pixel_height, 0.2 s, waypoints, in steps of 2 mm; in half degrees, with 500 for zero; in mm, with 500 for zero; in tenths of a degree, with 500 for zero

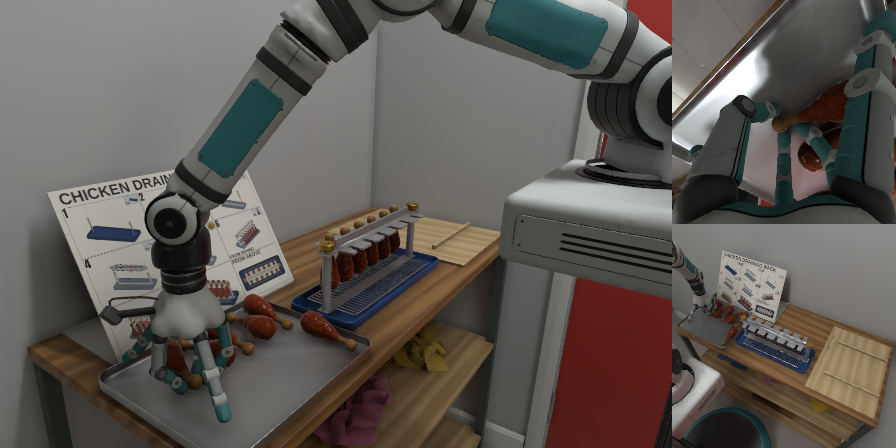R -204 435 604, 0 100 0, 59 0 81, 24, tips 0 -20 146, 109 -35 133, 12 16 146, -11 16 146, -111 -36 131. Base. Camera 1234, 1 30 95, 100 -2 0

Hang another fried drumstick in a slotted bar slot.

R192377400500500500494t500504500i504499496m497497500r502497500l499499499 B500500500
